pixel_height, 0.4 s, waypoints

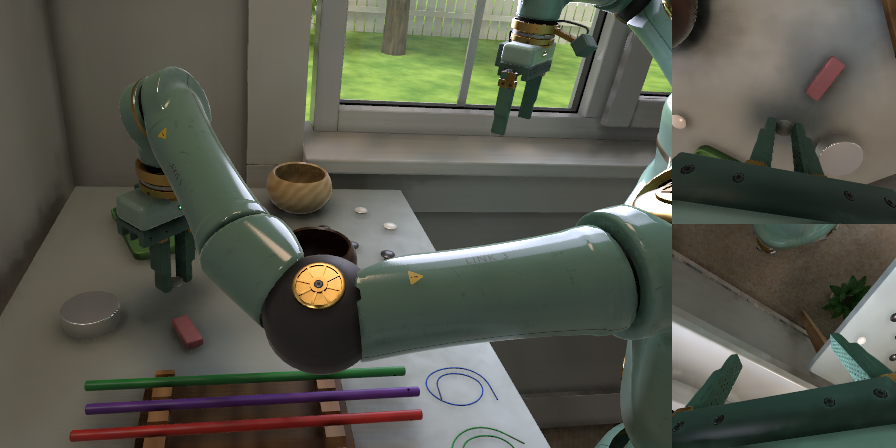R 312 262 888, 0 100 0, -59 0 -81, 110. L -165 399 574, -2 100 1, -59 0 -81, 21. Camera 437, 4 48 88, 100 -8 0

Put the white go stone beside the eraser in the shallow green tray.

R512117175 L172227065517511520495
